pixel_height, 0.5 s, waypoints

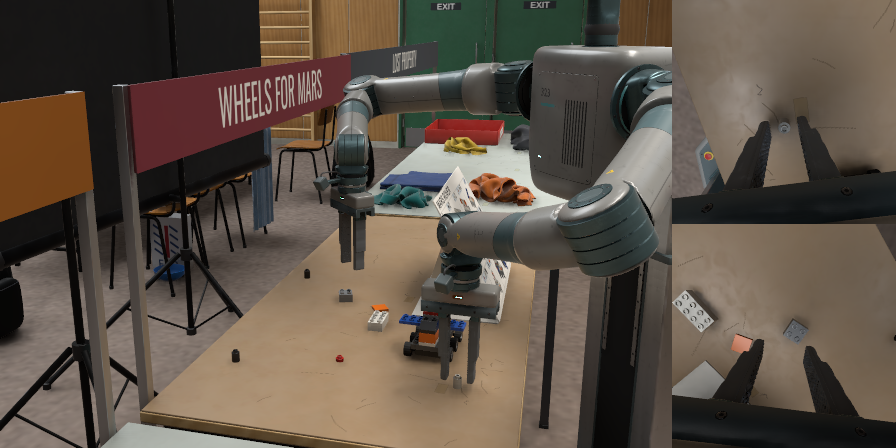R 33 522 1630, 0 100 0, -45 0 89, 52. L 211 595 1200, 0 100 0, -94 0 35, 35. Base. Camera 623, 0 26 97, 100 1 0

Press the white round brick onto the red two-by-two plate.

R351260101 L457377019500500500465 B500500500
